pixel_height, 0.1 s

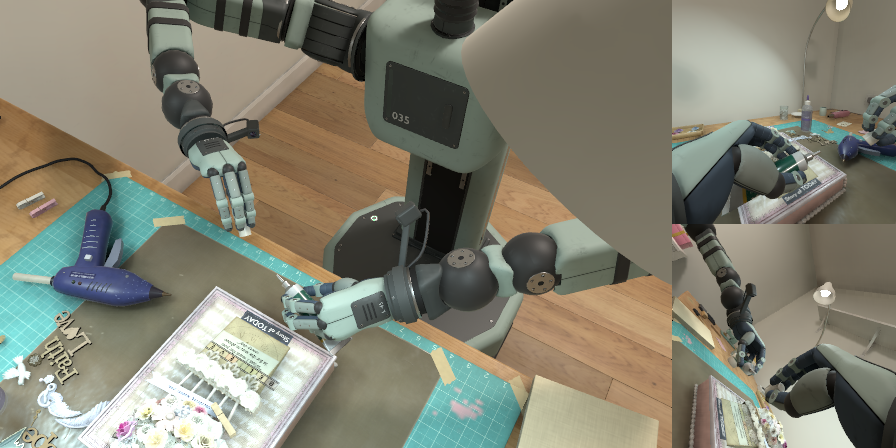R -125 569 473, 26 66 -70, 36 -74 -56, 7, tips 12 28 104, 18 46 106, 3 50 105, -10 42 102. L -52 600 372, -71 55 44, 64 26 72, 19, tips 13 -22 105, 20 -53 106, 5 -53 105, -9 -36 47. Camera 722, -1 77 63, 100 1 0

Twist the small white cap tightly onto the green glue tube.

R241217156487487501493t502509498i499493497m500499499r500500500 L291289126500503504485t500491498i498506498m500504498r500500500
